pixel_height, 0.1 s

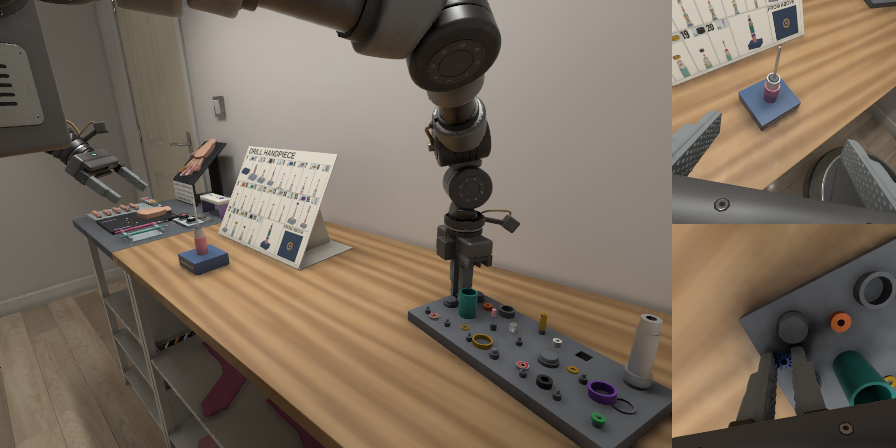R 219 357 643, 0 100 0, 25 0 -97, 15. L -506 180 883, 74 68 -1, -2 0 -100, 110. Camera 390, -2 31 95, 100 5 0

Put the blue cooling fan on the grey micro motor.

R458284047500500500485 L128190210
